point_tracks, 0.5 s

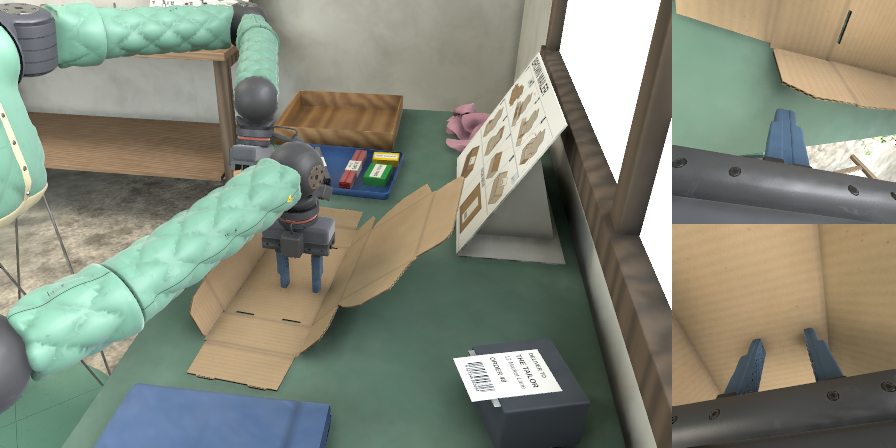R -59 97 1091, 1 86 51, 97 12 -22, 44. L -169 -36 1276, -8 98 19, -24 17 -96, 0. Base. Camera 650, -1 -86 -51
0: (296.9, 219.2, 1.031)
1: (281.7, 278.0, 1.099)
2: (318.2, 283.3, 1.084)
10: (252.7, 144.1, 1.253)
11: (247.8, 205.7, 1.266)
12: (251.4, 204.3, 1.286)
base: (0.000, 0.000, 0.000)

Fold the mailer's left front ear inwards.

0: (296.0, 225.9, 1.037)
1: (280.4, 283.8, 1.105)
2: (317.6, 289.3, 1.090)
10: (274.4, 143.5, 1.245)
11: (268.7, 205.4, 1.258)
12: (272.2, 204.0, 1.277)
base: (0.000, 0.000, 0.001)
